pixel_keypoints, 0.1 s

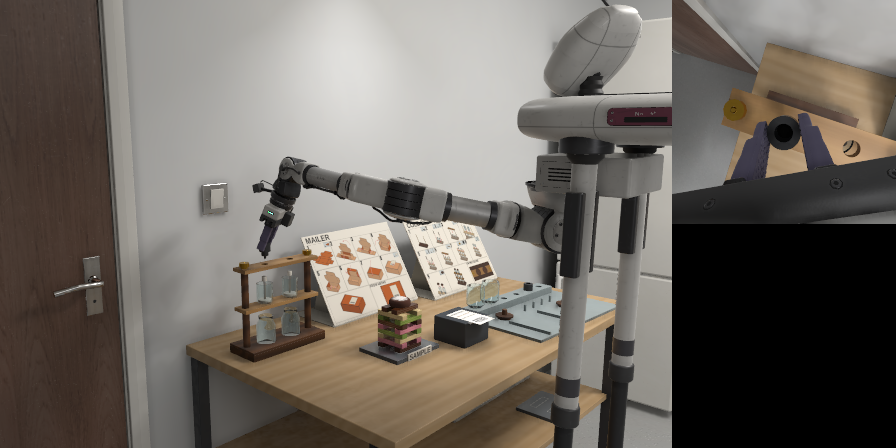R -196 56 1691, -38 89 26, 26 -16 95, 31. Base. Camera 1419, -1 -99 -17

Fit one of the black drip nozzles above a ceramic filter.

R443477500427536508428533491 B500500500
